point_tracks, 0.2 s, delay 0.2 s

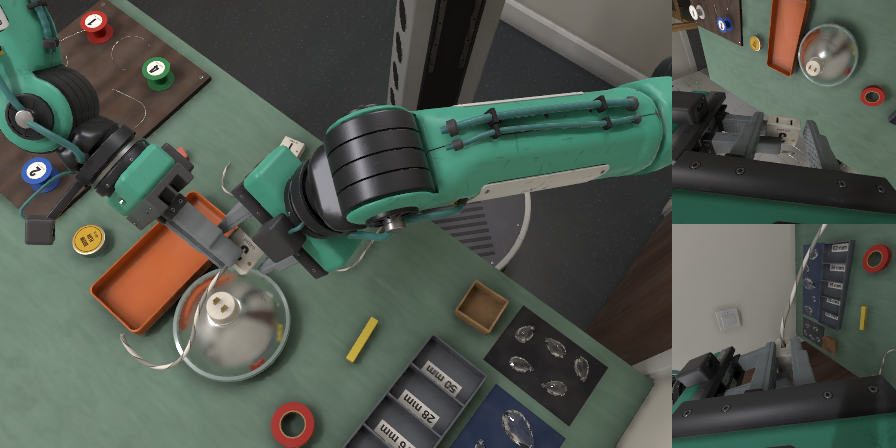R -112 29 609, 72 65 26, -45 14 88, 17. L -86 19 614, -57 30 77, 67 71 22, 48. Camera 1776, -2 -40 -92
0: (126.3, 172.2, 0.578)
1: (228.3, 250.5, 0.593)
2: (217.8, 254.1, 0.626)
10: (313.8, 203.4, 0.522)
11: (272.8, 265.0, 0.622)
12: (225.8, 217.8, 0.607)

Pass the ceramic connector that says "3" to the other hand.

0: (126.2, 172.2, 0.578)
1: (225.7, 251.4, 0.600)
2: (219.9, 253.4, 0.618)
10: (315.5, 202.3, 0.520)
11: (277.5, 267.8, 0.621)
12: (223.2, 213.1, 0.604)
